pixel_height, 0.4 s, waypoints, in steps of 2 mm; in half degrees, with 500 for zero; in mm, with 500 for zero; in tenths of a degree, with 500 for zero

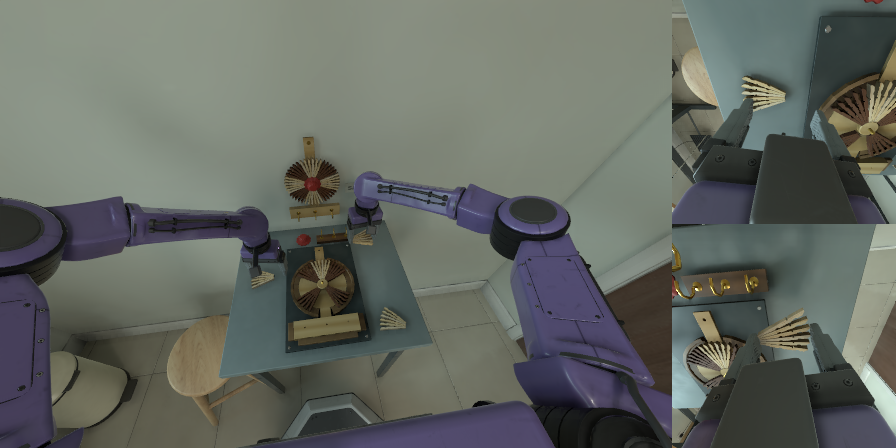R 87 578 482, -1 100 1, 97 1 24, 72. L -205 601 367, 1 100 0, 100 -1 -4, 84. Base. Camera 1462, 0 73 68, 100 0 0

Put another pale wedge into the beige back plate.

R347265437498511502490 L259272422500480501500 B500500500
